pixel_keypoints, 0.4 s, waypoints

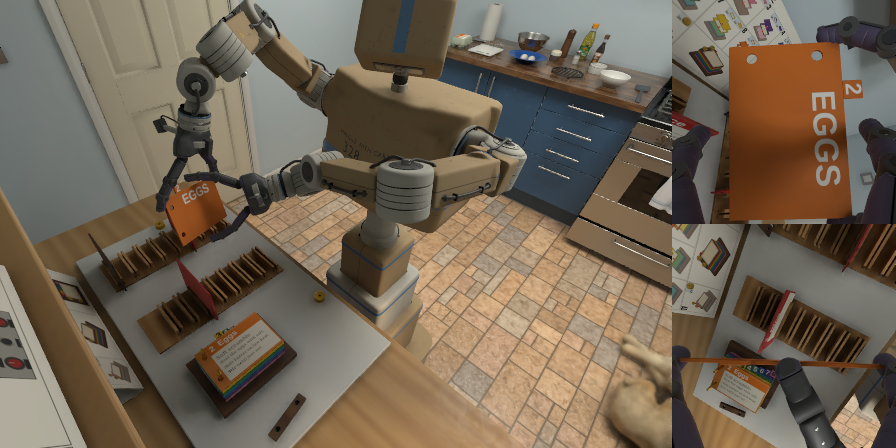R -311 -68 765, -26 82 52, 33 -43 84, 126, tips 0 -85 139, 0 82 141. L -288 -34 780, -96 28 -3, -25 -90 -36, 126, tips 0 72 146, 0 -72 147. Base. Camera 786, 4 -74 -67

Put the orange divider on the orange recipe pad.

R358373500330471500376435500t500505503i500491504 L419454500353429500378521500 B500500500
